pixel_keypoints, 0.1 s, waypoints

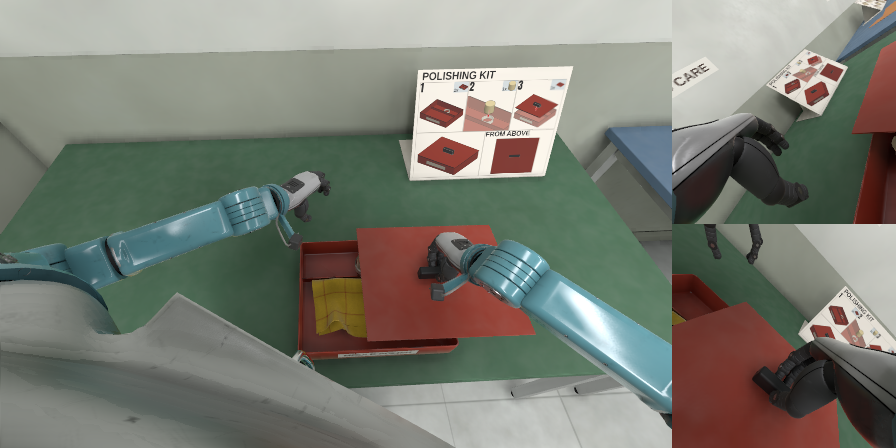R 209 96 620, 0 59 81, -5 -81 59, 12, tips 15 34 123, 24 62 124, 6 62 124. L -46 -46 694, 20 29 94, -50 85 -16, 57, tips 15 -11 124, 21 -82 125, 4 -83 126. Base. Camera 676, 0 -59 -81

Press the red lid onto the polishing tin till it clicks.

R576527490565581498563567487t503527488i498487495m500487494 L463435500t500500500i500500500 B500500500
